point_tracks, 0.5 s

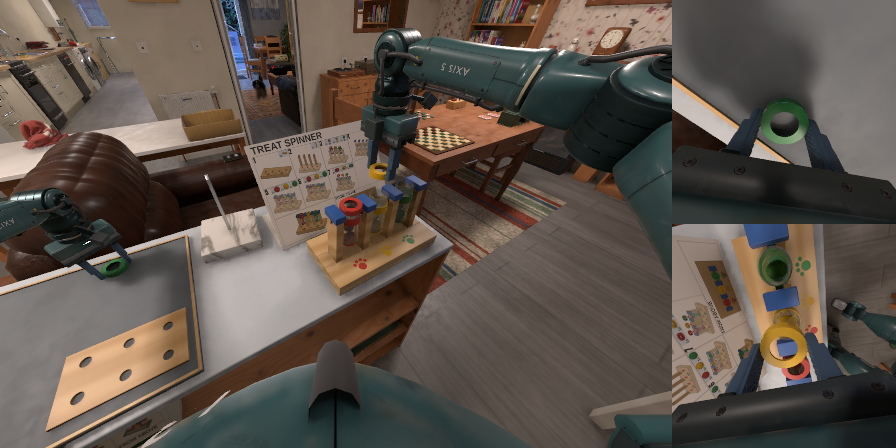R 101 -125 505, 0 74 67, 54 57 -62, 52. L -594 113 597, 1 73 68, -50 59 -63, 53. Base. Camera 1345, 0 -74 -67
0: (388.4, 110.5, 0.424)
1: (369.8, 161.4, 0.528)
2: (391.1, 174.7, 0.483)
10: (76.8, 233.8, 0.516)
11: (96.4, 275.4, 0.574)
12: (127.2, 255.9, 0.620)
base: (0.000, 0.000, 0.000)

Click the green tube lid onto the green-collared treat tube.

0: (388.2, 110.7, 0.426)
1: (371.0, 162.3, 0.526)
2: (389.3, 173.7, 0.487)
10: (79.1, 234.1, 0.519)
11: (101.4, 273.7, 0.582)
12: (127.4, 257.0, 0.621)
base: (0.000, 0.000, -0.001)
